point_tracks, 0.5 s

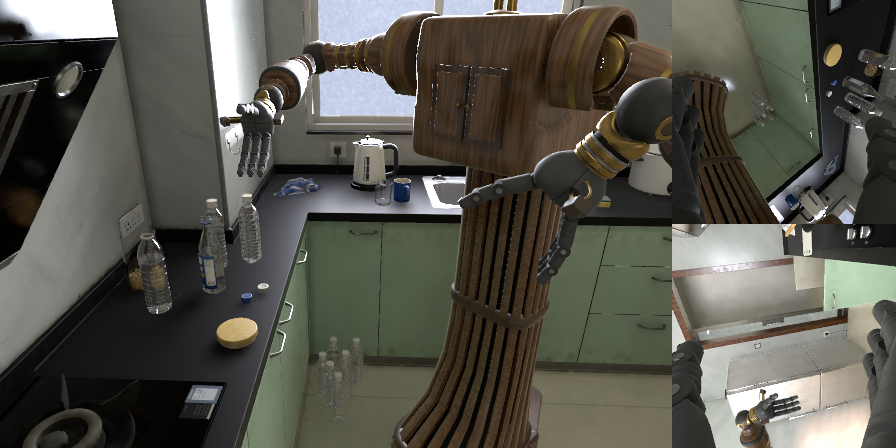R -194 -179 1014, -9 60 -80, 3 80 60, 126, tips 0 -75 145, 23 74 147, 0 74 147, -23 74 147. L 253 15 683, -51 63 58, -75 -66 6, 126, tips 0 76 145, 23 -74 147, 0 -74 147, -23 -74 147. Camera 714, -1 -92 -39
0: (257.8, 117.6, 1.110)
1: (240.7, 108.6, 0.971)
2: (250.2, 169.8, 1.058)
3: (0.000, -0.075, 0.145)
4: (0.023, 0.074, 0.147)
5: (0.000, 0.074, 0.147)
6: (-0.023, 0.074, 0.147)
10: (573.9, 176.6, 0.613)
11: (469.3, 200.1, 0.687)
12: (546.0, 266.1, 0.679)
13: (0.000, 0.076, 0.145)
14: (0.023, -0.074, 0.147)
15: (0.000, -0.074, 0.147)
16: (-0.023, -0.074, 0.147)

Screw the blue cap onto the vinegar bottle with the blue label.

0: (259.7, 152.9, 1.179)
1: (215.2, 157.4, 1.070)
2: (253.2, 204.9, 1.136)
10: (575.0, 176.7, 0.614)
11: (470.3, 200.2, 0.688)
12: (547.0, 266.1, 0.680)
